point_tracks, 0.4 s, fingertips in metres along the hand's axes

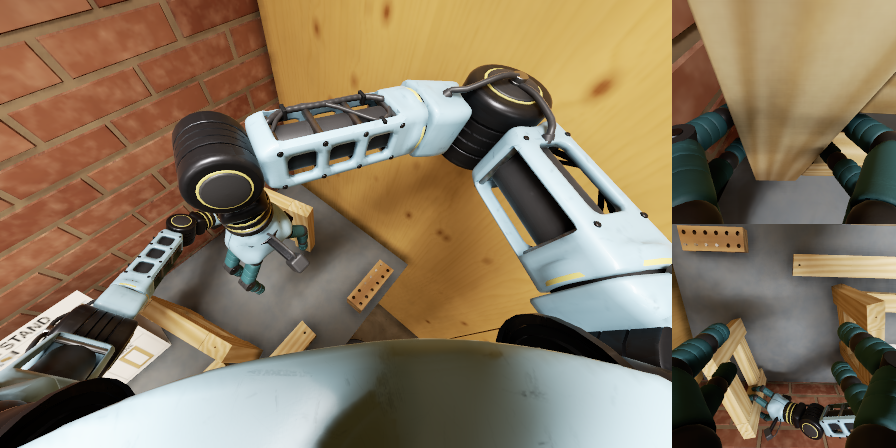R -105 59 398, 0 51 86, -64 66 -39, 84, tips 19 -50 131, 19 50 131, -19 50 131, -19 -50 131. L -327 -77 797, 37 -42 83, 91 35 -22, 56, tips 18 38 131, 19 -35 131, -19 -37 131, -19 35 131. Base. Camera 1598, 0 -51 -86
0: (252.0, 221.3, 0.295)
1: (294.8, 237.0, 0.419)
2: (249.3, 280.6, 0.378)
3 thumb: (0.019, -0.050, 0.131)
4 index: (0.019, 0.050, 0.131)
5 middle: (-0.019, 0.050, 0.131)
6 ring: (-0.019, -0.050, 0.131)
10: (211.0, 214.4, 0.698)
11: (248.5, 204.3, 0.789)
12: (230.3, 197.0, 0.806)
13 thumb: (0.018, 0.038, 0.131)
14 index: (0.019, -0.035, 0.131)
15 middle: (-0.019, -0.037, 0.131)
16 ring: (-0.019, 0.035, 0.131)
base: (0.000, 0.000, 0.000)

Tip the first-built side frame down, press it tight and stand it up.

0: (252.1, 221.8, 0.294)
1: (295.0, 237.3, 0.418)
2: (249.4, 281.1, 0.377)
10: (215.1, 216.4, 0.702)
11: (250.7, 205.8, 0.793)
12: (236.4, 199.8, 0.808)
13 thumb: (0.019, 0.005, 0.122)
14 index: (0.017, 0.007, 0.115)
15 middle: (-0.021, 0.009, 0.113)
16 ring: (-0.021, -0.009, 0.113)
base: (0.000, 0.000, 0.001)
